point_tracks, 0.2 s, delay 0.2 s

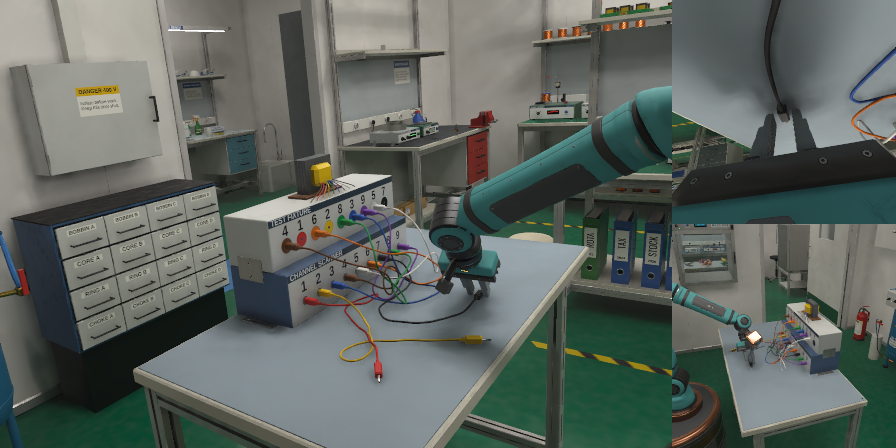R 305 141 1147, 38 62 68, -84 -7 54, 24. Camera 481, -9 -96 -26
0: (465.3, 256.0, 1.065)
1: (487.4, 290.0, 1.135)
2: (467.5, 287.2, 1.158)

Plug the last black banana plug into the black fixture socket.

0: (465.4, 256.5, 1.065)
1: (482.1, 289.7, 1.141)
2: (472.9, 288.5, 1.152)
